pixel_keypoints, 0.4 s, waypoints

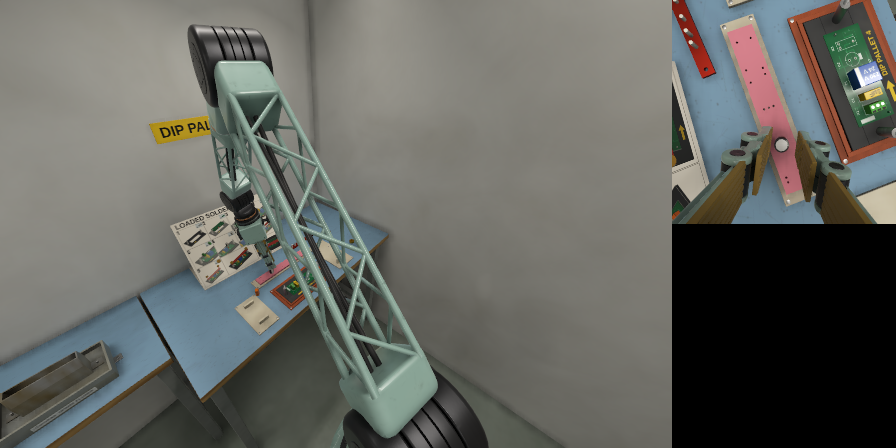R -289 165 1042, 17 77 61, 36 53 -77, 31. Base. Camera 804, 0 -83 -56

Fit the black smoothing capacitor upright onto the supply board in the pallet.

R432522512435549506437560506 B500501500
